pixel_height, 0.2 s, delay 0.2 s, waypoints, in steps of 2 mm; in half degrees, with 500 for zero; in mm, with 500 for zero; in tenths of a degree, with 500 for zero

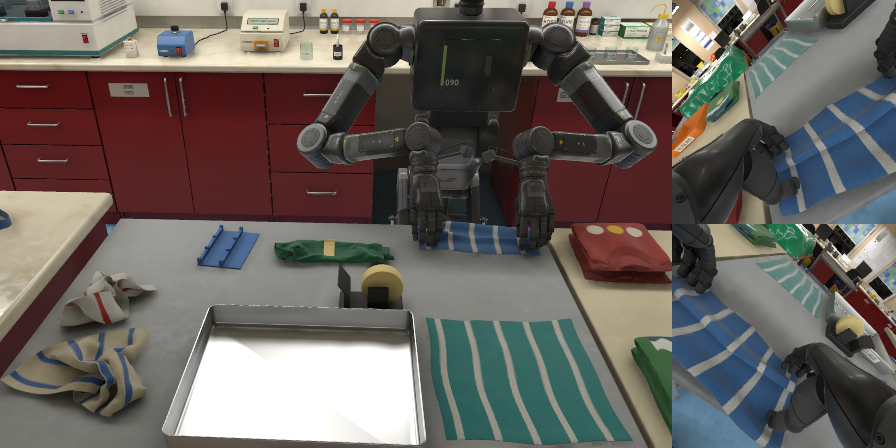R 222 705 1159, 0 100 0, 3 0 -100, 66, tips 15 6 124, 21 87 125, 4 87 125, -13 88 122, -28 89 109. L 432 704 1128, 0 100 -3, 10 3 99, 44, tips 16 -18 124, 21 -77 126, 3 -78 126, -13 -76 122, -28 -78 109. Base. Camera 1520, 0 51 86, 100 0 0

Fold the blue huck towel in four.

R429234406500500500520t500491500i501511500m500509501r500507500l500507497 L522240406502500500524t501515500i500493500m500488500r500492500l500493500 B500499500
